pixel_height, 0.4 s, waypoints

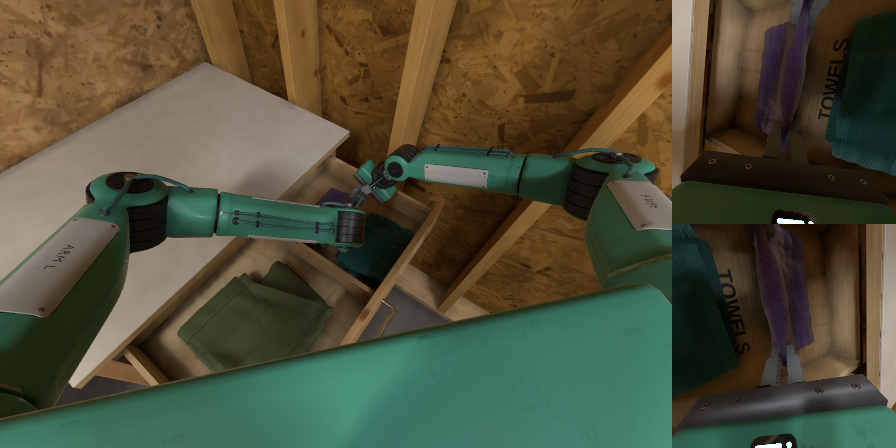R 56 692 560, -50 84 19, -69 -53 50, 9. L -33 690 436, -27 83 49, 68 52 -51, 9. Base. Head -11 56. Camera 766, 0 83 55, 100 0 0

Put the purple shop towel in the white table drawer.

R359201057497500496497 L328236059497500496496 B500500500 E500500
